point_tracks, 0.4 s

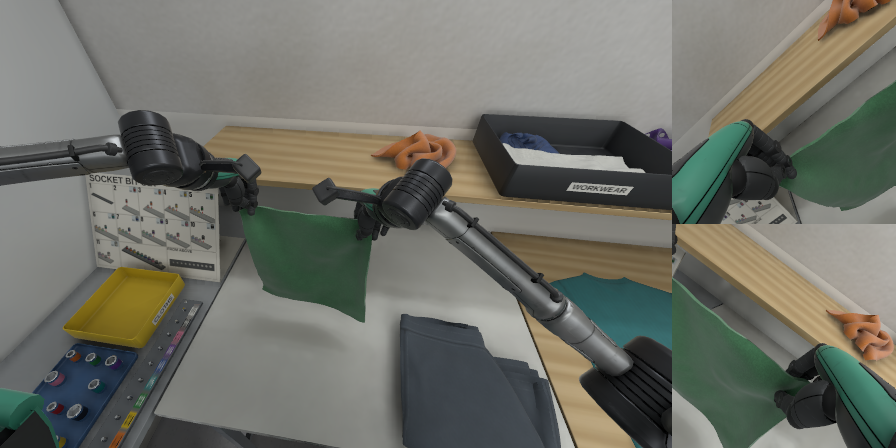R 47 22 516, -15 68 72, -1 -72 69, 0, tips 17 48 121, 21 59 126, 4 54 125, -13 49 122, -27 51 109. L -166 -27 514, 2 67 74, -22 73 -65, 0, tips 13 -58 117, 21 -45 122, 2 -55 126, -12 -48 122, -27 -50 109. Base. Head 8 42. Camera 1493, 0 -74 -67
0: (375.9, 185.5, 0.430)
1: (360.2, 238.8, 0.509)
2: (359.4, 230.8, 0.523)
3: (0.017, 0.048, 0.121)
4: (0.021, 0.059, 0.126)
5: (0.004, 0.054, 0.125)
6: (-0.013, 0.049, 0.122)
7: (-0.027, 0.051, 0.109)
10: (227.7, 154.5, 0.425)
11: (245.0, 212.4, 0.508)
12: (249.5, 205.1, 0.521)
13: (0.013, -0.058, 0.117)
14: (0.021, -0.045, 0.122)
15: (0.002, -0.055, 0.126)
16: (-0.012, -0.048, 0.122)
17: (-0.027, -0.050, 0.109)
base: (0.000, 0.000, 0.000)
head: (0.140, 0.733)

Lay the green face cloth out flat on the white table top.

0: (367.4, 174.1, 0.416)
1: (362.1, 230.9, 0.497)
2: (361.1, 222.9, 0.510)
3: (0.020, 0.075, 0.105)
4: (0.019, 0.034, 0.115)
5: (0.005, 0.045, 0.119)
6: (-0.013, 0.050, 0.122)
10: (228.9, 163.4, 0.440)
11: (244.7, 218.9, 0.521)
12: (250.1, 211.9, 0.534)
13: (0.019, -0.074, 0.106)
14: (0.019, -0.035, 0.116)
15: (0.005, -0.044, 0.120)
head: (0.139, 0.733)
